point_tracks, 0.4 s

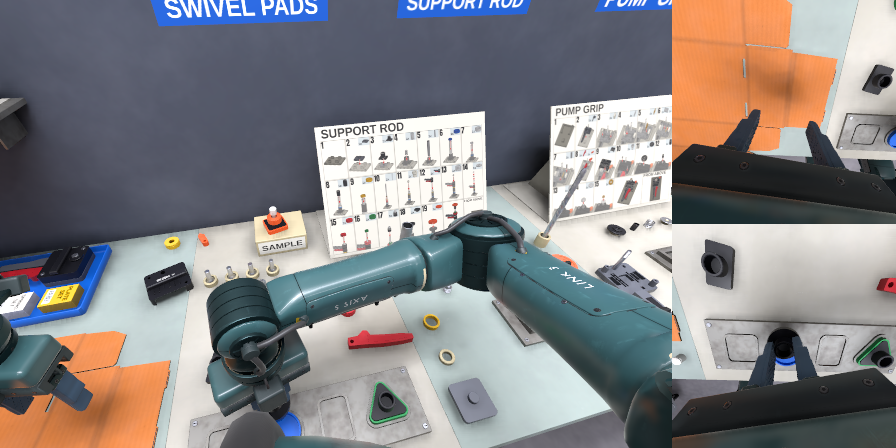R -92 251 438, 1 76 65, 88 -32 36, 24. L -366 227 390, -1 76 65, 100 -3 5, 64. Base. Camera 536, 0 -76 -65
0: (256.8, 358.0, 0.360)
1: (256.2, 405.6, 0.430)
2: (285.6, 389.4, 0.446)
10: (-21.0, 355.3, 0.312)
11: (83.8, 398.0, 0.392)
12: (15.0, 402.0, 0.388)
base: (0.000, 0.000, 0.000)

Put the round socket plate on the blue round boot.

0: (261.1, 372.0, 0.351)
1: (263.5, 416.4, 0.423)
2: (286.0, 403.3, 0.435)
10: (-21.1, 355.4, 0.312)
11: (83.7, 398.1, 0.392)
12: (15.0, 402.0, 0.388)
